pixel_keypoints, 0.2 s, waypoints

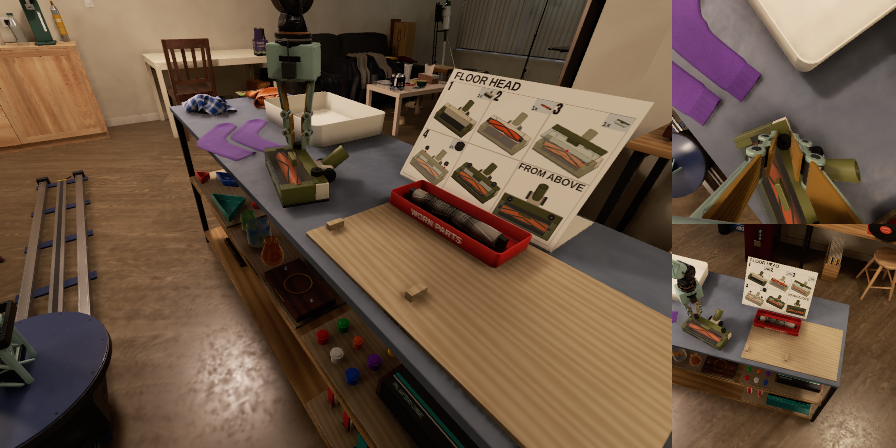R -108 -239 911, -2 83 56, 99 11 -13, 25. Base. Camera 391, 1 -83 -56

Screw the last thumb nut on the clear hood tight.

R459307500456372502467374497
